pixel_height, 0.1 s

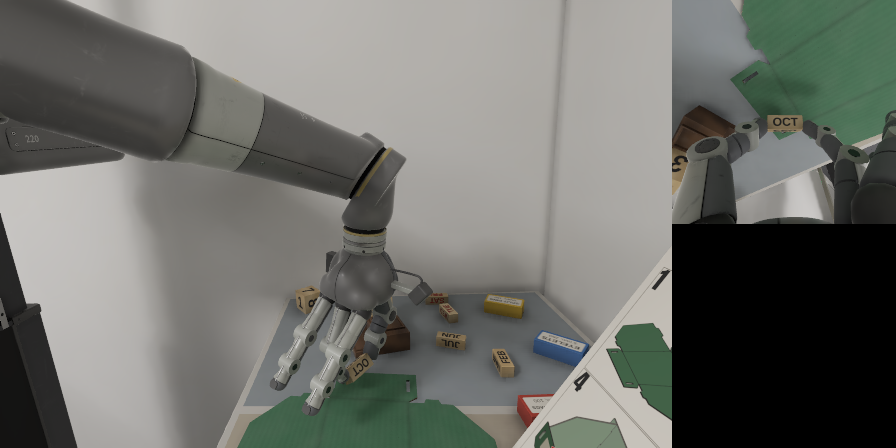R 12 331 500, -9 99 5, -67 -3 -74, 45, tips 0 -33 175, 30 126 155, 0 35 180, -30 127 155. Base. Camera 392, -2 24 97, 100 6 0

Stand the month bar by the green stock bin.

R321362053526517526485t500507498i500501499m500490498 B500500500
